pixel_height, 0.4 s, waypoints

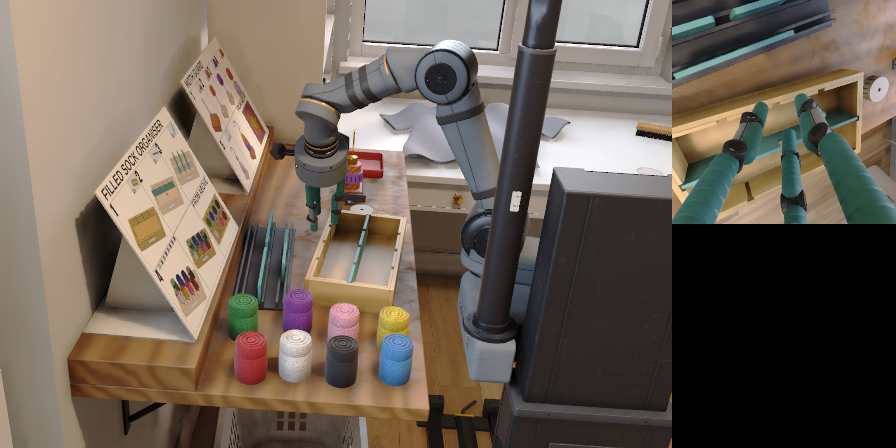R 12 721 1475, 5 92 38, -42 -33 84, 36. Base. Camera 839, 2 45 89, 100 -6 0

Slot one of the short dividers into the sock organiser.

R268211102491489501500 B500500500
